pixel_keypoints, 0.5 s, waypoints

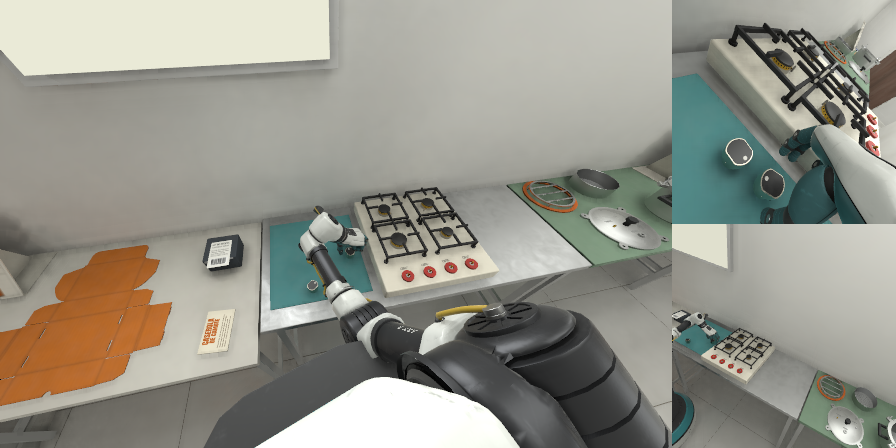R 55 92 854, 0 66 75, 90 -33 29, 66, tips 15 8 124, 23 89 126, 6 89 125, -10 40 66, -21 39 59. Base. Head -26 49. Camera 760, 0 -66 -75

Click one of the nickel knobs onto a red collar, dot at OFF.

R514511524504545524521535519t500507500i500494500m500493500r500500499l500500500 B500500500
